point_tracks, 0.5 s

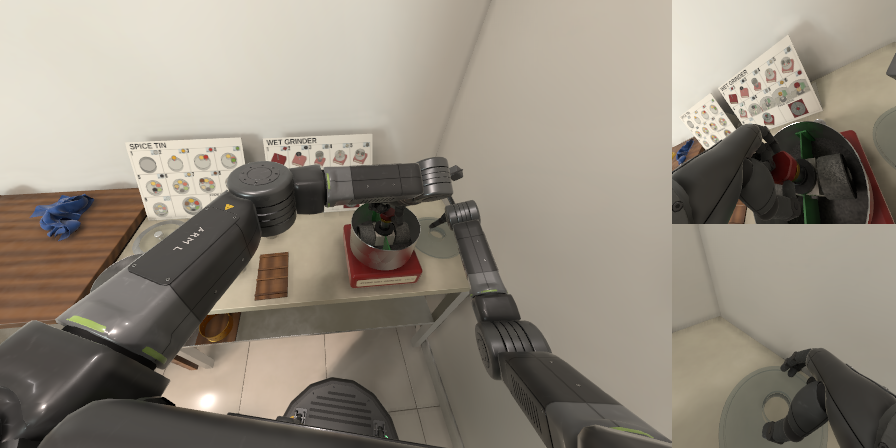R 379 -7 793, -19 30 94, 92 -29 28, 76, tips 15 1 125, 24 92 126, 6 92 126, -10 40 66, -22 39 60. L 143 -22 634, 0 68 73, 47 65 -60, 24, tips 17 -20 107, 17 -74 108, 6 -43 74, -10 -40 66, -21 -39 60. Base. Head 7 47. Camera 664, 0 -68 -73
0: (467.1, 208.7, 0.681)
1: (431.2, 224.9, 0.780)
2: (452.5, 217.1, 0.806)
3: (0.015, 0.001, 0.125)
4: (0.024, 0.092, 0.126)
5: (0.006, 0.092, 0.126)
6: (-0.010, 0.040, 0.066)
7: (-0.022, 0.039, 0.060)
10: (393.8, 180.5, 0.546)
11: (390.4, 220.2, 0.621)
12: (381.1, 210.5, 0.647)
13: (0.017, -0.020, 0.107)
14: (0.017, -0.074, 0.108)
15: (0.006, -0.043, 0.074)
16: (-0.010, -0.040, 0.066)
17: (-0.021, -0.039, 0.060)
base: (0.000, 0.000, 0.000)
head: (0.120, 0.819)

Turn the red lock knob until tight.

0: (466.8, 208.9, 0.681)
1: (431.1, 225.1, 0.780)
2: (452.3, 217.2, 0.806)
4: (0.024, 0.093, 0.125)
7: (-0.021, 0.039, 0.059)
10: (393.4, 180.2, 0.548)
11: (383.7, 218.0, 0.627)
12: (387.2, 212.0, 0.644)
13: (0.017, -0.029, 0.104)
14: (0.018, -0.063, 0.105)
15: (0.006, -0.044, 0.069)
16: (-0.010, -0.040, 0.062)
17: (-0.020, -0.040, 0.054)
